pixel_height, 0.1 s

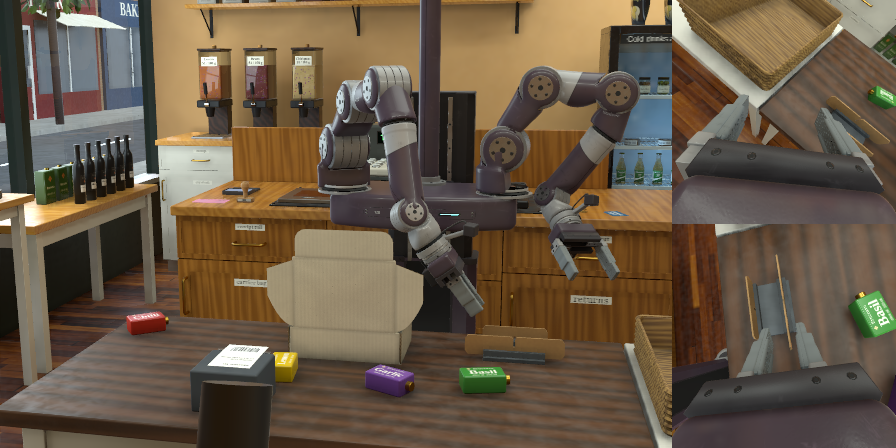R 272 485 1643, 58 80 -13, -21 -1 -98, 34. L 541 450 1764, 22 59 -77, -94 -9 -33, 94. Base. Camera 593, 0 19 98, 100 1 0

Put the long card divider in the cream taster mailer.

R483309100501501502500 L592271143500500500500 B500500500
